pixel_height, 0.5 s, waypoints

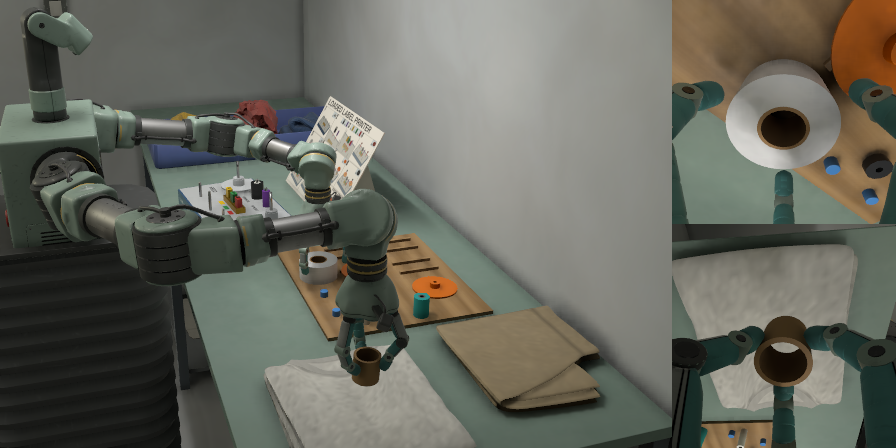R 50 678 1043, 2 100 -1, -96 2 27, 37, tips 0 -26 146, 22 13 147, -25 14 146. L -40 810 1678, 0 100 0, 100 0 4, 106, tips 0 63 147, 51 -29 146, -53 -31 147. Base. Camera 866, 0 40 92, 100 0 0

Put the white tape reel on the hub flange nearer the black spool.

R347318195501500502486t500509497i488492495m511494496 L318261046500499501483t500494500i491505500m508505500 B500500499
